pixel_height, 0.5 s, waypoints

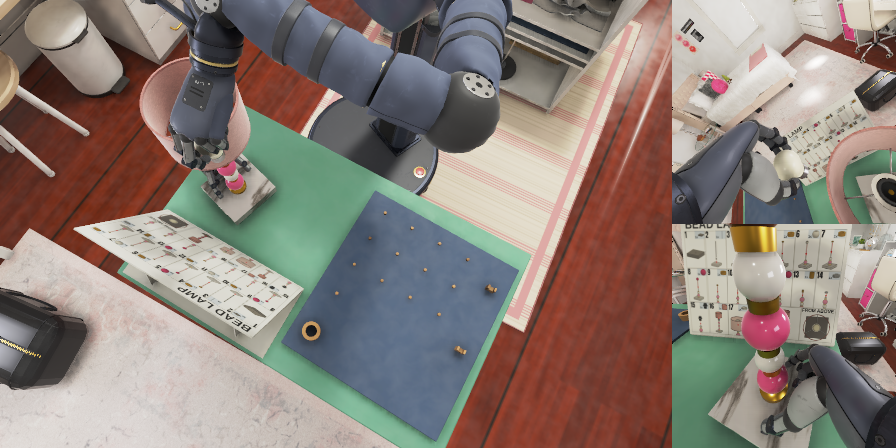R -264 1038 442, 45 81 -37, -64 0 -77, 58, tips 16 -2 125, 15 97 125, 6 43 75, -10 41 66, -22 39 59. L -192 592 317, -1 100 0, 45 0 89, 37, tips 15 -20 124, 24 -72 126, 6 -72 125, -10 -42 56, -22 -42 51. Base. Camera 1081, 0 95 30, 100 0 0

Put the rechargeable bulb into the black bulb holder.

R233181030501500501486t489510500i499495501m500500500r500500500l500500500 L175080498500422499486t501481496i499510498m500508498r501501501l500500500 B500500500
